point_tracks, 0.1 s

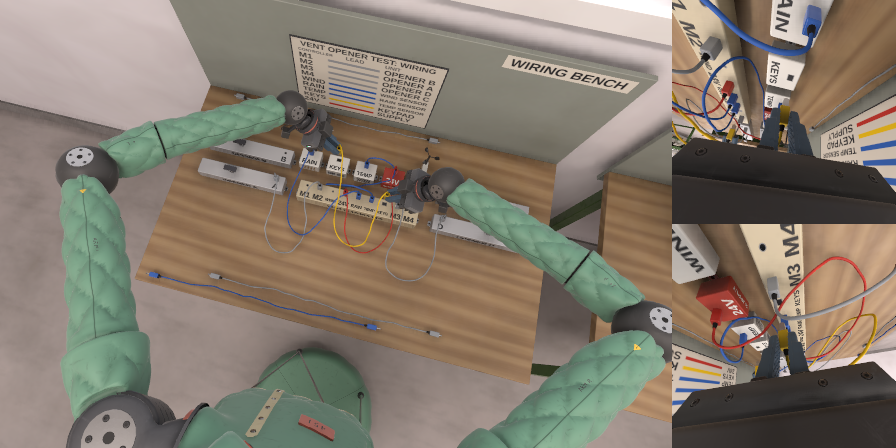R 159 -81 1209, -55 7 83, -25 94 -25, 13. L -1 -229 1254, 57 37 74, 24 -93 28, 13. Base. Camera 1265, 0 -28 -96
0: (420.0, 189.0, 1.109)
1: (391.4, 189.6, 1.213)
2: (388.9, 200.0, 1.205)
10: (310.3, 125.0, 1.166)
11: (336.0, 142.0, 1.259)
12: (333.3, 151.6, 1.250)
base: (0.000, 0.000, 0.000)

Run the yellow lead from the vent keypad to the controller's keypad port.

0: (419.5, 190.1, 1.119)
1: (390.7, 192.9, 1.221)
2: (389.2, 199.2, 1.216)
10: (310.7, 126.7, 1.177)
11: (335.7, 145.3, 1.268)
12: (334.0, 151.1, 1.262)
